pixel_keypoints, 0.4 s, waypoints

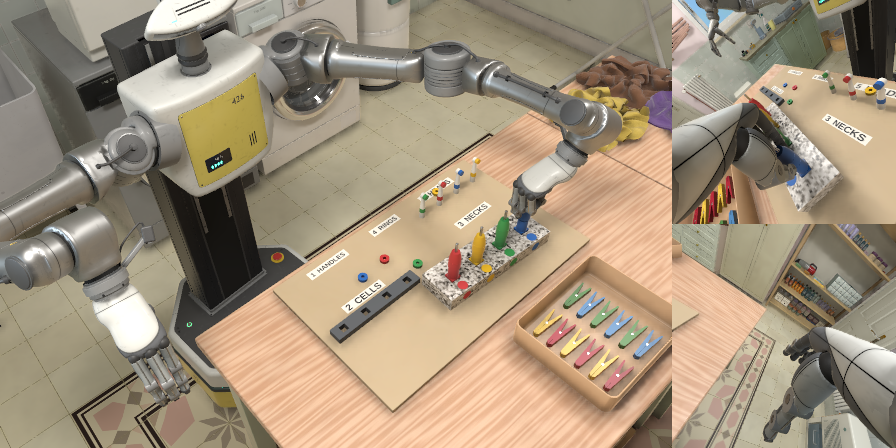R -272 215 953, 6 68 73, 57 58 -58, 104, tips 9 -10 133, 25 112 135, 7 113 135, -11 113 131. L 411 -30 1313, 4 68 73, 90 -34 26, 11, tips 15 -32 134, 17 -69 135, 7 -48 67, -11 -47 60. Base. Camera 1076, -6 -68 -73

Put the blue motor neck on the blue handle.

R304638500312662500343745500 L698417500694474501680484499t500501500i500499500r500501500 B500500500
